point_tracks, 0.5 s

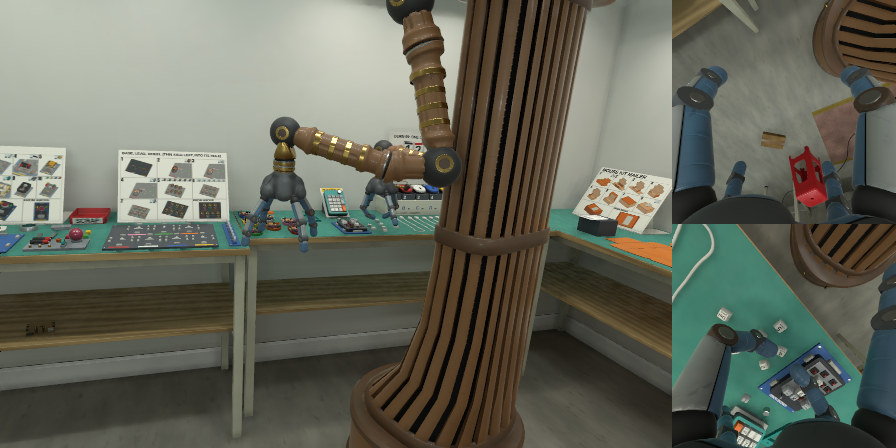R 178 -23 1933, -4 97 25, -93 5 -35, 31, tips 0 -25 163, 146 0 158, 0 26 164, -146 0 158. L -152 32 1291, -7 97 25, 78 -10 62, 195, tips 0 110 179, 110 0 179, 0 -110 179, -110 0 179. Base. Camera 1276, 7 -97 -25
0: (379.8, 189.1, 1.904)
1: (383.3, 217.3, 1.943)
2: (372.2, 217.8, 1.924)
3: (0.000, -0.025, 0.163)
4: (0.146, 0.000, 0.158)
5: (0.000, 0.026, 0.164)
6: (-0.146, 0.000, 0.158)
10: (282.0, 192.1, 1.261)
11: (311.8, 230.2, 1.357)
12: (245.4, 239.4, 1.225)
13: (0.000, 0.110, 0.179)
14: (0.110, 0.000, 0.179)
15: (0.000, -0.110, 0.179)
16: (-0.110, 0.000, 0.179)
base: (0.000, 0.000, 0.000)

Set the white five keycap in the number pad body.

0: (386.9, 196.2, 1.906)
1: (389.9, 224.2, 1.945)
2: (379.0, 224.7, 1.926)
3: (0.000, -0.025, 0.162)
5: (0.000, 0.025, 0.163)
10: (281.7, 192.1, 1.263)
11: (311.5, 230.2, 1.359)
12: (245.2, 239.4, 1.226)
